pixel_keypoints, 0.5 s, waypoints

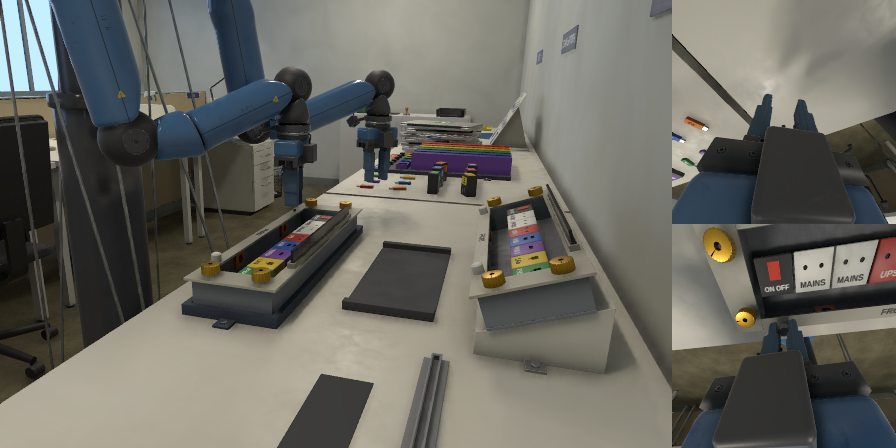R -87 -51 1054, -1 96 27, -22 26 -94, 14. L 103 -124 1315, -1 96 27, -84 13 -53, 34. Base. Camera 1118, 2 -96 -27

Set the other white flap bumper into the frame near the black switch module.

R457381501460466499455470504 L540356500 B500500500
